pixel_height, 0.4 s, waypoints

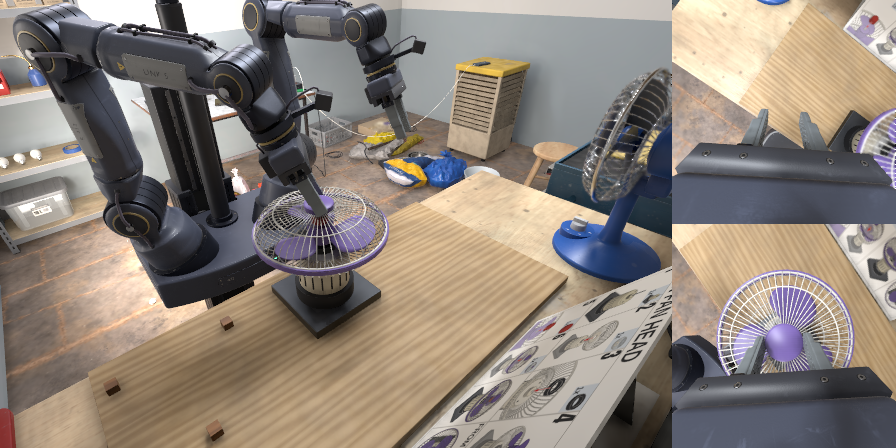R -45 319 547, 40 92 5, 15 -1 -99, 51. L 136 294 794, 37 91 -20, -36 -6 -93, 42. Base. Camera 565, -2 56 83, 100 4 0

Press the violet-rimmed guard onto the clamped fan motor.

R316195251500500502490 L402129271 B500500500
